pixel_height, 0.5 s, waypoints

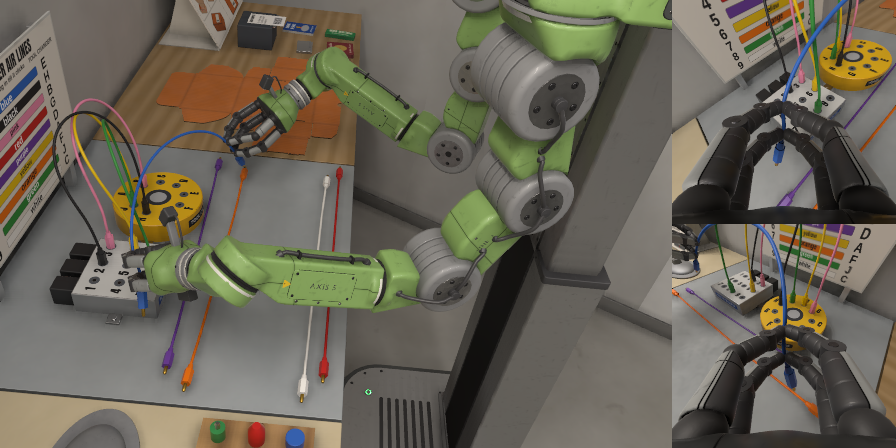R -149 694 1055, -73 48 -49, -58 -7 81, 0, tips 18 -4 147, 18 7 148, -18 8 148, -18 -6 148. L -251 694 689, -67 53 53, 70 20 69, 0, tips 18 3 148, 18 -7 149, -18 -6 147, -18 6 147. Base. Camera 839, 6 64 76, 100 -9 0

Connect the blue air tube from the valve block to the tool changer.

R201148148469508520501t500521488i500469480m500468480r500531481 L100249149534494522501t500478487i500532480m500530482r500470481 B500500500
